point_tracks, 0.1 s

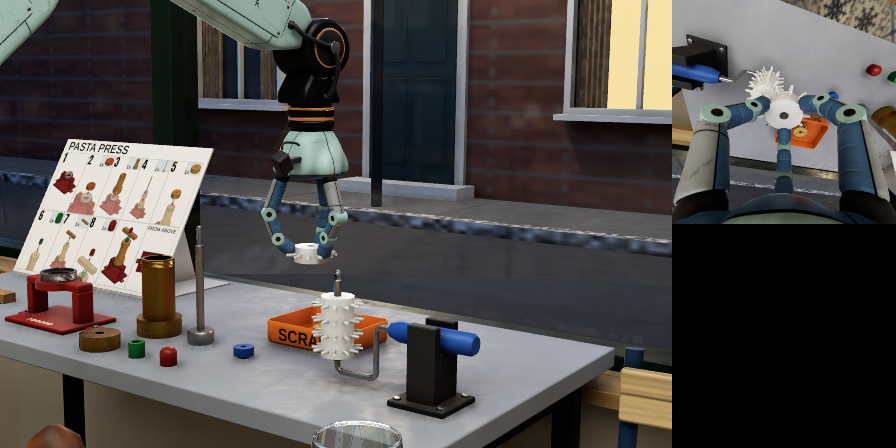R -32 27 1276, 0 99 16, -62 -13 77, 37, tips 0 -26 146, 24 14 146, -22 13 146. Base. Camera 403, 0 -99 -15
0: (310.1, 151.4, 1.257)
1: (323.7, 247.0, 1.255)
2: (297.4, 240.7, 1.298)
3: (0.000, -0.026, 0.146)
4: (0.024, 0.014, 0.146)
5: (-0.022, 0.013, 0.146)
base: (0.000, 0.000, 0.000)

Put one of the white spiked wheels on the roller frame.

0: (334.9, 146.2, 1.254)
1: (345.2, 241.1, 1.257)
2: (325.1, 236.7, 1.290)
3: (0.000, -0.013, 0.141)
4: (0.008, 0.005, 0.139)
5: (-0.006, 0.004, 0.138)
